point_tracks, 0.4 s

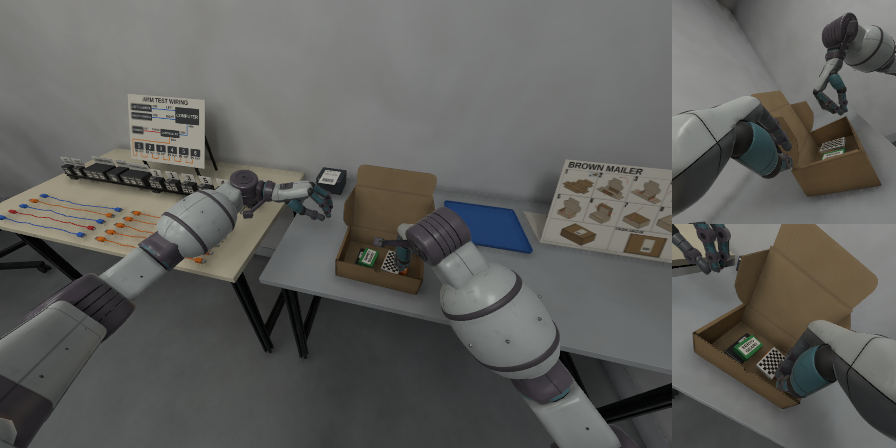R 181 107 670, -1 74 67, 20 -66 72, 0, tips 20 49 153, 30 62 155, 6 61 154. L -40 -33 780, 67 56 49, -74 52 42, 7, tips 21 -44 153, 30 -71 155, 6 -71 154. Base. Camera 654, 0 -75 -66
0: (409.7, 230.4, 0.589)
1: (400.4, 264.4, 0.663)
2: (400.4, 258.8, 0.677)
3: (0.020, 0.049, 0.153)
4: (0.030, 0.062, 0.155)
5: (0.006, 0.061, 0.154)
10: (294.3, 189.4, 0.721)
11: (319.5, 215.0, 0.785)
12: (325.5, 210.5, 0.774)
13: (0.021, -0.044, 0.153)
14: (0.030, -0.071, 0.155)
15: (0.006, -0.071, 0.154)
base: (0.000, 0.000, 0.000)

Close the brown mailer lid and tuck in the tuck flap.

0: (434.2, 228.8, 0.565)
1: (419.1, 262.1, 0.644)
2: (416.9, 256.0, 0.658)
3: (0.022, 0.056, 0.152)
4: (0.030, 0.059, 0.153)
5: (0.006, 0.062, 0.154)
10: (300.2, 174.5, 0.674)
11: (314.8, 207.9, 0.754)
12: (331.0, 197.7, 0.744)
13: (0.022, -0.028, 0.154)
14: (0.030, -0.089, 0.154)
15: (0.006, -0.089, 0.154)
